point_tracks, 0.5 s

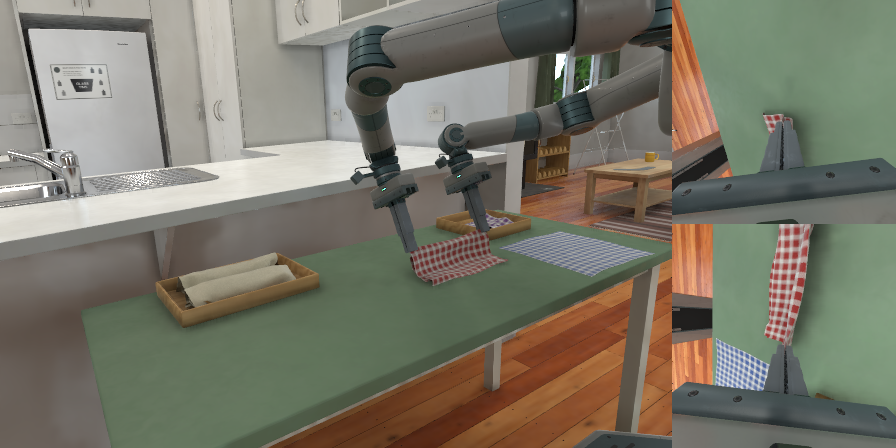R 395 11 1232, 28 95 -13, -46 25 85, 2. L 180 55 1106, 28 95 -13, -46 26 85, 2. Base. Camera 413, -5 -97 -25
0: (467.6, 185.1, 1.249)
1: (484.7, 226.1, 1.223)
2: (478.7, 228.1, 1.242)
10: (394.7, 199.0, 1.122)
11: (406.8, 246.8, 1.115)
12: (412.3, 244.9, 1.096)
base: (0.000, 0.000, 0.000)

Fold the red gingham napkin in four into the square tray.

0: (454.9, 198.1, 1.295)
1: (471.8, 237.5, 1.268)
2: (465.7, 239.6, 1.288)
10: (383.8, 213.0, 1.169)
11: (395.9, 258.9, 1.161)
12: (400.9, 257.1, 1.142)
